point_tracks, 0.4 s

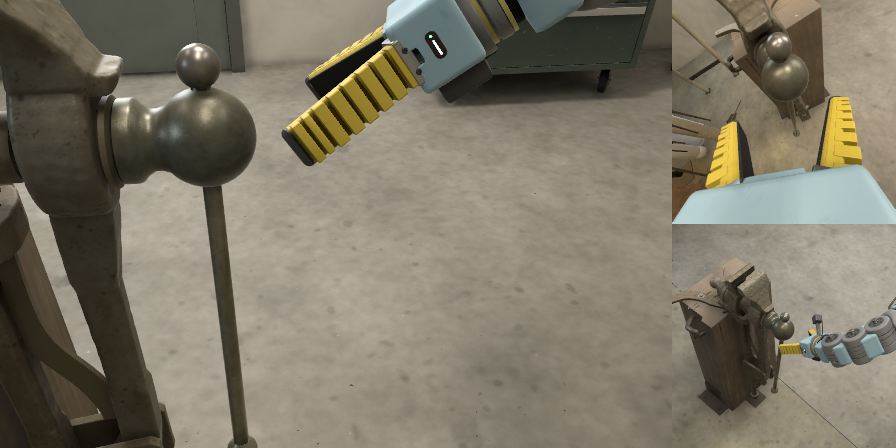R -22 -79 463, -80 48 36, 9 -50 86, 92. Base. Camera 977, 0 -80 -60
0: (443.4, 21.7, 0.420)
1: (294.2, 146.0, 0.415)
2: (314.0, 93.5, 0.511)
base: (0.000, 0.000, 0.000)

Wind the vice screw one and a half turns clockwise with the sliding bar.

0: (437.0, 82.9, 0.447)
1: (297.1, 200.4, 0.442)
2: (315.2, 140.7, 0.538)
base: (0.000, 0.000, -0.001)
